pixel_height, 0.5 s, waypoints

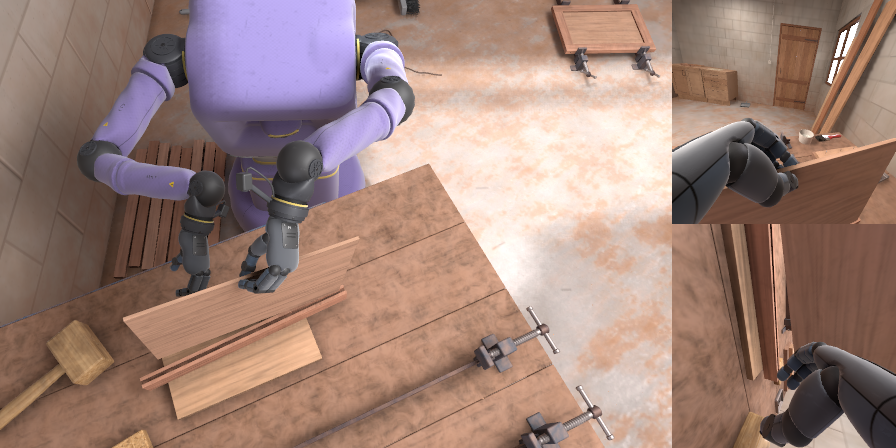R -316 945 329, -69 65 -33, 44 1 -90, 45, tips 17 10 105, 26 70 106, 7 70 106. L -136 732 255, -66 68 -32, -43 1 90, 0, tips 17 -31 105, 26 -46 106, 7 -46 106. Camera 1079, 1 90 43, 100 -1 0

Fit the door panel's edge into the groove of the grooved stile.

R179278134500500500501t500500500i500501500 L249280341501497498500t506470485i500520487m500511494
